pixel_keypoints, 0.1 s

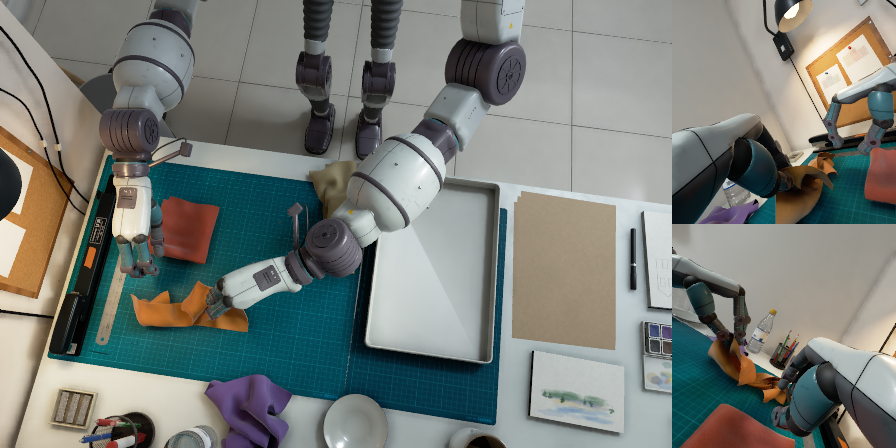R -363 69 988, 4 74 67, -9 67 -73, 29, tips 22 33 153, 30 82 155, 6 83 155. L -223 147 941, -63 42 65, 61 -25 75, 0, tips 21 -48 154, 30 -64 155, 6 -61 155. Base. Camera 1038, 1 -29 -96

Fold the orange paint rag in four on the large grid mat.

R301483501327537502316567497t500498500i500502500m500501500 L414581500387611502377618498t501491497i499508497m501502499 B500500500
